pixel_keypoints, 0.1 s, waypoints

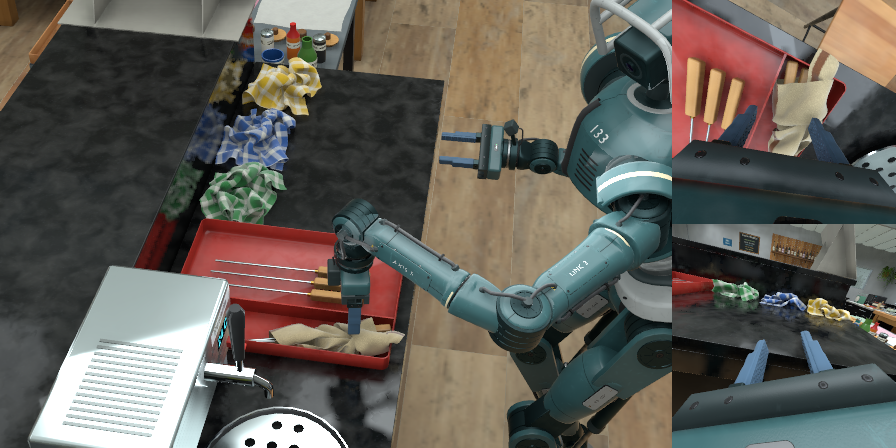R 238 -164 2165, -99 -10 11, 13 -91 39, 47. L 29 151 1752, -1 74 67, 4 67 -74, 73. Base. Camera 1359, 1 -74 -67

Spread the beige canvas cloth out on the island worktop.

R663393500607406500609366500 L516566507517664509512612505 B500500500
